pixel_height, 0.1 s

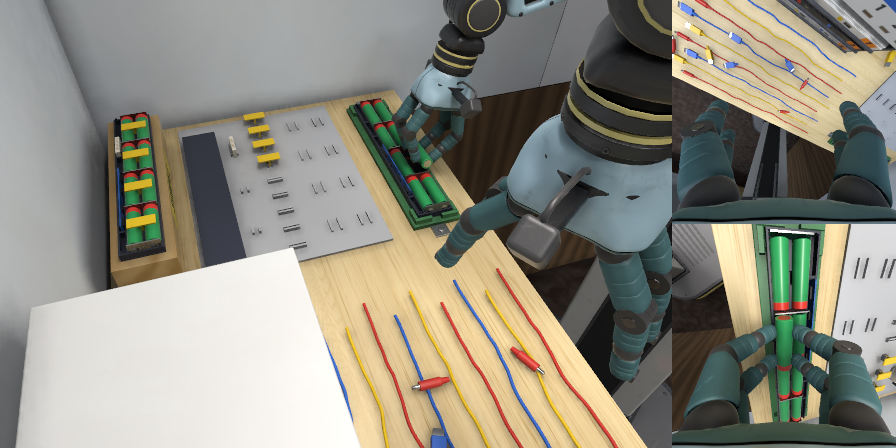R 135 513 650, -22 97 -13, -93 -25 -28, 13, tips 19 -14 130, 19 15 130, -19 15 131, -19 -14 131. L 145 293 218, 0 100 0, -73 0 68, 112, tips 19 66 131, 19 -66 131, -19 -66 131, -19 66 131. Base. Camera 561, 0 73 69, 100 0 0

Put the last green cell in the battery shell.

R419149043500500500487t500507497i500489496m500489496r500511496 L542286268 B500500500
